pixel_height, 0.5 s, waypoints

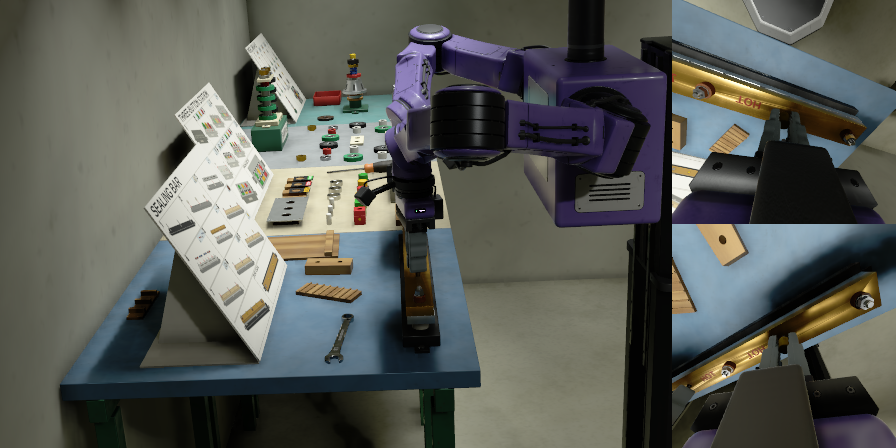R 113 564 1700, -1 100 -1, 39 1 92, 14. L 101 565 1484, 0 100 0, 11 0 -99, 14. Base. Camera 655, -2 31 95, 100 6 0

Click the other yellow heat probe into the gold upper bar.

R413228078500500500495 L416269077500500500495 B500500500
